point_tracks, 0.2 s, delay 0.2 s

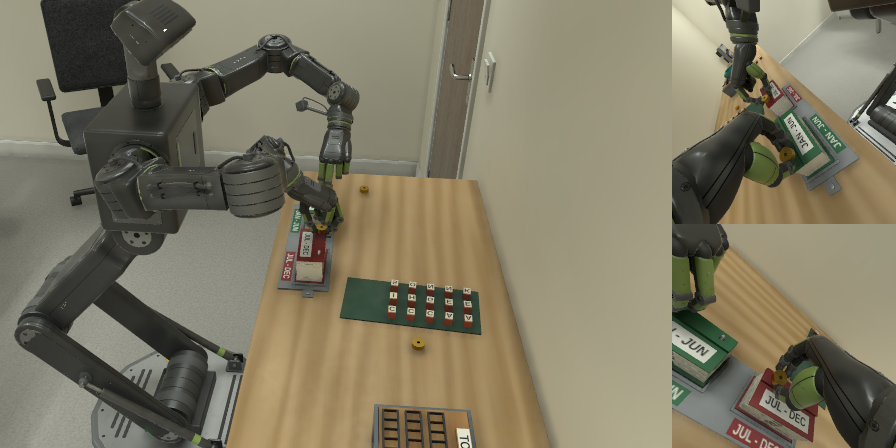R -33 7 1422, 4 83 56, 100 -4 0, 17, tips 14 31 124, 24 63 125, 5 62 124, -10 42 56, -22 42 51. L -21 -100 1583, -5 87 49, 13 -48 87, 17, tips 15 -31 123, 24 -61 125, 7 -64 125, -10 -43 56, -22 -42 51. Base. Camera 880, 3 -83 -55
0: (317.5, 179.8, 1.355)
1: (312.2, 226.3, 1.422)
2: (328.4, 225.6, 1.422)
3: (0.014, 0.031, 0.124)
4: (0.024, 0.063, 0.125)
5: (0.005, 0.062, 0.124)
6: (-0.010, 0.042, 0.056)
7: (-0.022, 0.042, 0.051)
10: (328.8, 138.5, 1.525)
11: (327.5, 180.2, 1.599)
12: (325.4, 186.4, 1.567)
13: (0.015, -0.031, 0.123)
14: (0.024, -0.061, 0.125)
15: (0.007, -0.064, 0.125)
16: (-0.010, -0.043, 0.056)
17: (-0.022, -0.042, 0.051)
base: (0.000, 0.000, 0.000)

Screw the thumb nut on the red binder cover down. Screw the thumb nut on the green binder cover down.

0: (319.1, 178.6, 1.362)
1: (317.5, 224.6, 1.429)
2: (323.8, 228.2, 1.415)
3: (0.018, 0.048, 0.118)
4: (0.022, 0.055, 0.122)
5: (0.005, 0.055, 0.121)
7: (-0.021, 0.041, 0.051)
10: (331.3, 139.7, 1.521)
11: (329.8, 182.7, 1.589)
12: (322.6, 184.2, 1.578)
13: (0.015, -0.050, 0.117)
14: (0.023, -0.054, 0.122)
15: (0.006, -0.055, 0.121)
17: (-0.021, -0.042, 0.051)
